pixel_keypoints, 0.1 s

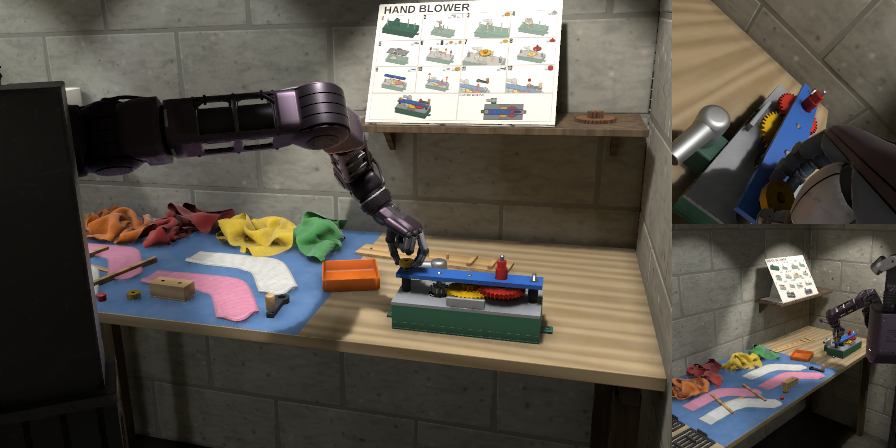R 135 71 1330, 4 96 29, 93 7 -35, 20, tips 15 24 104, 20 56 105, 4 58 105, -8 36 47, -18 35 43. Base. Camera 579, -4 -96 -29

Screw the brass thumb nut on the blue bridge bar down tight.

R567464500561552498574553502t500506498i499497500m500496499r500499501l501499501 B500500500
